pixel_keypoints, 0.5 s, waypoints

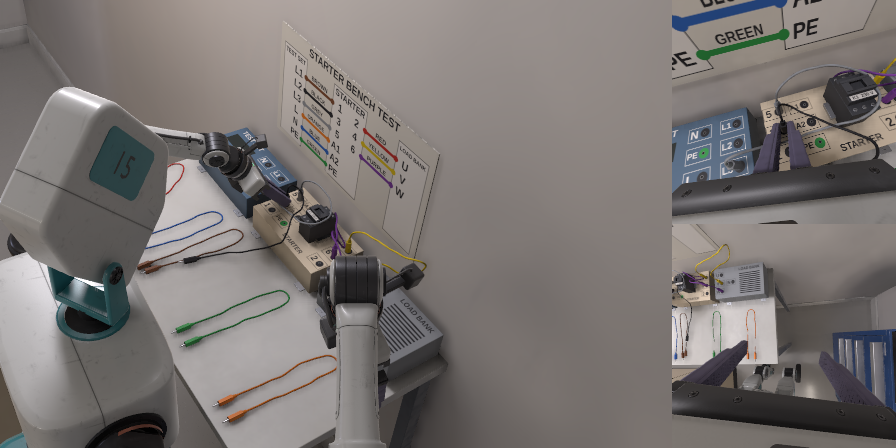R 27 206 1112, 1 53 85, 37 79 -50, 128. L -130 -62 1829, 52 39 76, 44 64 -63, 13. Base. Camera 1309, 10 -73 -68

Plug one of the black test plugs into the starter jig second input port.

R518655500 L417428499450469497443450502 B500500500
